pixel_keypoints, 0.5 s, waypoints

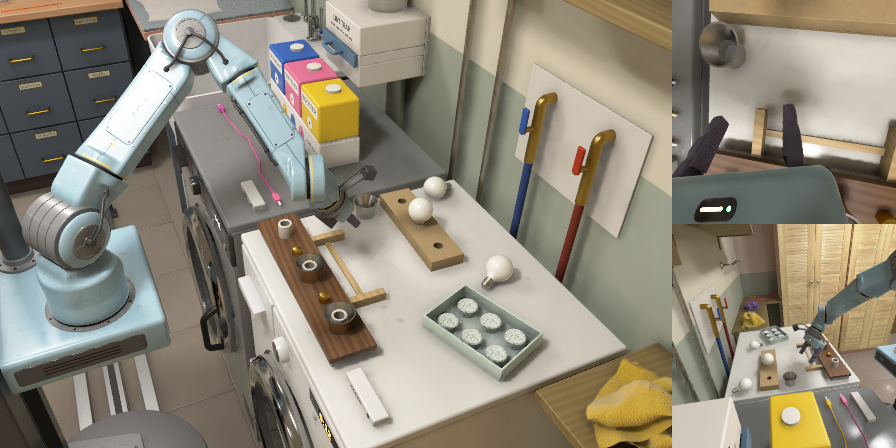R 35 -6 1326, 46 41 79, 64 47 -61, 68. Base. Camera 883, 0 -79 -61

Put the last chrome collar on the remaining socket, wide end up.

R520437554520456552555474566 B500500500
